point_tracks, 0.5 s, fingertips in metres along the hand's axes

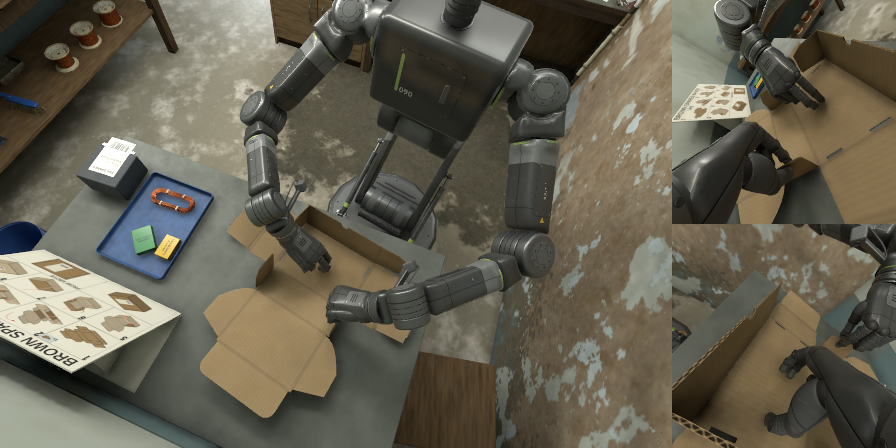R -66 89 927, -4 42 91, 83 52 -21, 61, tips 16 8 124, 24 85 125, 6 82 125, -10 40 65, -21 39 59. L 14 207 816, -16 58 80, 89 44 -14, 0, tips 14 -39 124, 20 -51 125, 6 -43 72, -10 -40 64, -21 -39 58. Base. Camera 900, 4 -41 -91
0: (309.0, 239.6, 0.818)
1: (298.1, 248.4, 0.935)
2: (322.8, 264.8, 0.918)
3 thumb: (0.016, 0.008, 0.124)
4 index: (0.024, 0.085, 0.125)
5 middle: (0.006, 0.082, 0.125)
6 ring: (-0.010, 0.040, 0.065)
7 little: (-0.021, 0.039, 0.059)
10: (351.2, 289.5, 0.720)
11: (344.9, 313.7, 0.815)
12: (337.2, 309.6, 0.817)
13 thumb: (0.014, -0.039, 0.124)
14 index: (0.020, -0.051, 0.125)
15 middle: (0.006, -0.043, 0.072)
16 ring: (-0.010, -0.040, 0.064)
17 little: (-0.021, -0.039, 0.058)
base: (0.000, 0.000, 0.000)

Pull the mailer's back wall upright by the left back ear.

0: (308.8, 241.3, 0.834)
1: (298.4, 249.6, 0.951)
2: (322.0, 265.3, 0.936)
3 thumb: (0.015, 0.010, 0.124)
4 index: (0.024, 0.084, 0.125)
5 middle: (0.006, 0.083, 0.125)
10: (365.7, 266.1, 0.751)
11: (353.2, 299.2, 0.830)
12: (345.9, 294.9, 0.833)
13 thumb: (0.020, -0.069, 0.110)
14 index: (0.022, -0.024, 0.110)
15 middle: (0.006, -0.043, 0.067)
16 ring: (-0.010, -0.040, 0.060)
17 little: (-0.021, -0.039, 0.054)
